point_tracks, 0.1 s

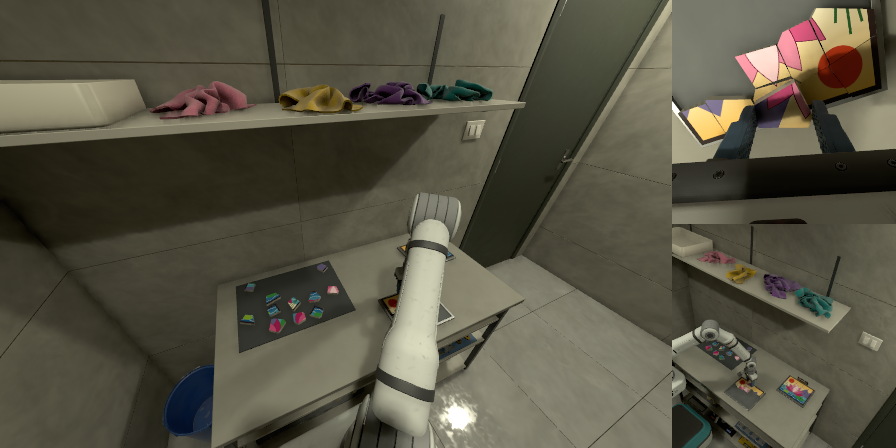R 297 281 952, 0 83 56, -99 7 -10, 52. Base. Camera 824, 0 -83 -56
0: (410.1, 269.0, 0.885)
1: (413.0, 288.2, 0.956)
2: (396.5, 289.8, 0.949)
base: (0.000, 0.000, 0.000)

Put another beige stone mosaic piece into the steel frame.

0: (423.0, 272.7, 0.879)
1: (424.3, 291.9, 0.950)
2: (409.3, 293.6, 0.943)
